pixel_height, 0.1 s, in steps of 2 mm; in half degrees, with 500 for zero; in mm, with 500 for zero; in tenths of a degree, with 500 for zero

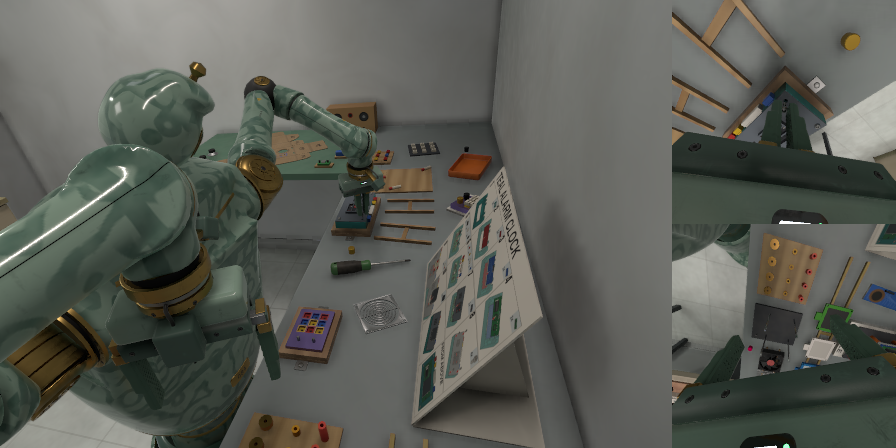R -166 323 253, -1 100 1, 98 1 21, 110. L 10 527 938, -3 99 15, -97 1 -26, 8. Base. Camera 1404, -6 51 86, 99 12 0

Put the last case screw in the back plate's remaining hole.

R214378541 L361211435500500500492
